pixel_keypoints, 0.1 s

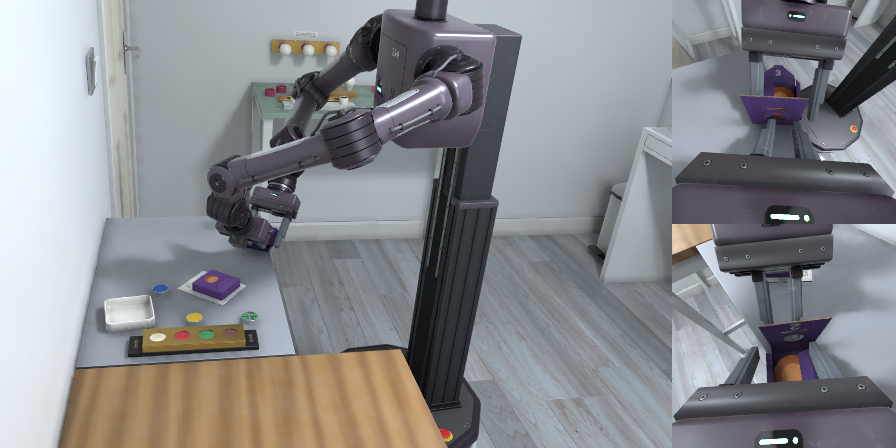R -176 35 1611, -30 90 -30, -94 -22 27, 70. L -188 41 1579, 18 36 92, 94 22 -27, 24. Base. Camera 778, 8 -90 -44

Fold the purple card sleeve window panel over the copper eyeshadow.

R442455501444529500407515502 L404499501428530501411524501
